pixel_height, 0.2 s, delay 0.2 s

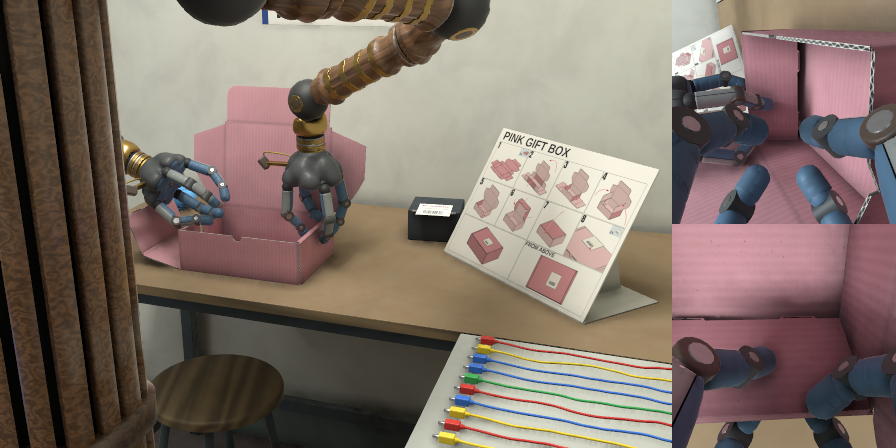R -49 552 1602, 3 100 7, 90 -6 43, 37, tips 0 -22 179, 19 16 150, -3 34 180, -35 2 180. L -267 507 1630, 86 39 -32, -51 66 -55, 40, tips 0 30 179, 30 0 179, 0 -30 179, -29 -1 178. Base. Camera 626, 0 32 95, 100 1 0

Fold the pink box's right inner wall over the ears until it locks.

R316228074500501502463t500520488i497484515m502468483r532497484 L215207117500500500505t500505502i500500501m500501500r494506501 B500499499
